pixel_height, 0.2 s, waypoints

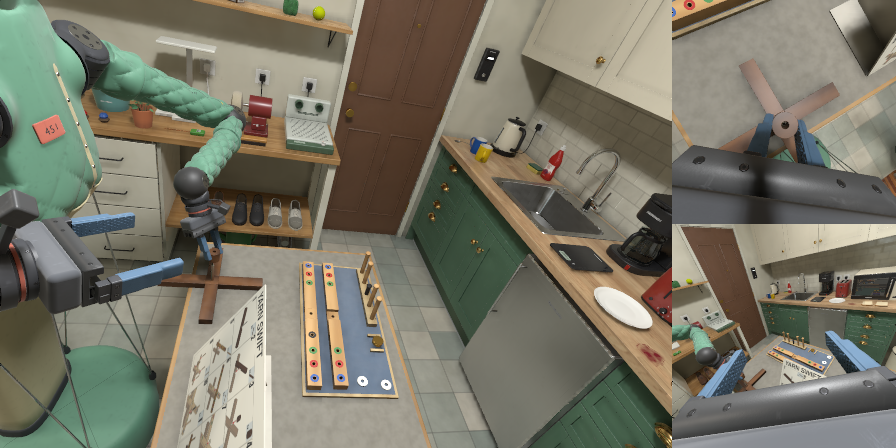R -172 341 374, 66 18 73, 75 -5 -66, 110. L -199 748 826, 36 90 -24, -56 0 -83, 30. Camera 872, 12 57 82, 98 -21 0

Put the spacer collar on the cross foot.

R146243530500500500500 L211255114500500500470
